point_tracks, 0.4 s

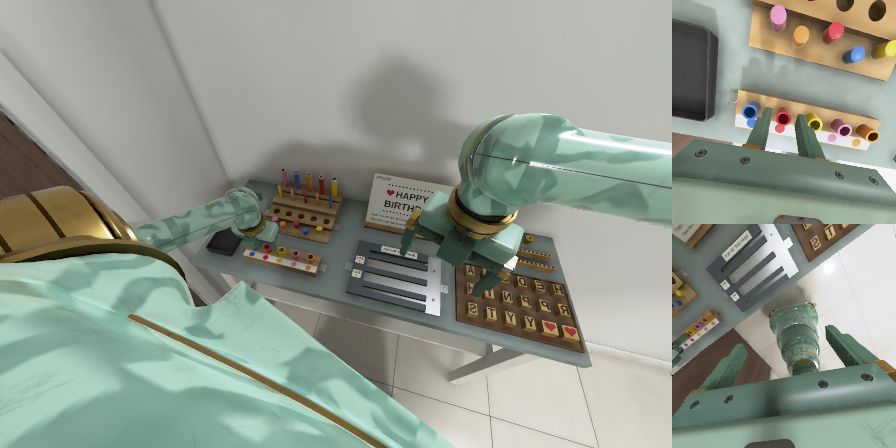R 165 68 402, 0 62 79, 81 46 -36, 110. L -204 62 751, 5 48 88, 96 21 -16, 33. Base. Camera 1488, 0 -62 -79
0: (471.6, 217.6, 0.308)
1: (402.3, 245.4, 0.426)
2: (481.4, 288.6, 0.379)
10: (252.5, 224.7, 0.645)
11: (274.2, 245.9, 0.746)
12: (257.7, 241.9, 0.755)
base: (0.000, 0.000, 0.000)

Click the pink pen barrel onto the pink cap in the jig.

0: (471.6, 217.7, 0.308)
1: (402.3, 245.5, 0.426)
2: (481.4, 288.6, 0.379)
10: (252.6, 202.0, 0.639)
11: (275.4, 224.2, 0.743)
12: (258.9, 220.5, 0.752)
